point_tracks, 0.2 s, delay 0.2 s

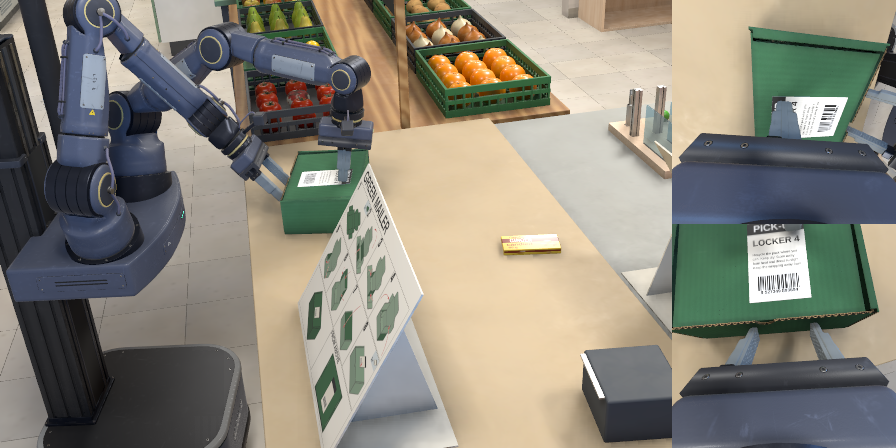R -119 -83 1875, 70 66 28, -10 48 -87, 70. L 15 -106 1821, -6 87 49, -99 -10 6, 0. Base. Camera 859, -9 -88 -47
0: (241.1, 148.6, 1.842)
1: (284.1, 176.9, 1.914)
2: (277.6, 194.7, 1.836)
10: (345.6, 121.7, 1.763)
11: (337.4, 173.3, 1.822)
12: (346.7, 174.2, 1.820)
base: (0.000, 0.000, 0.000)

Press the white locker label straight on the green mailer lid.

0: (241.2, 148.7, 1.842)
1: (284.2, 176.9, 1.914)
2: (277.7, 194.8, 1.836)
10: (328.7, 124.9, 1.771)
11: (321.4, 176.3, 1.829)
12: (330.6, 177.1, 1.828)
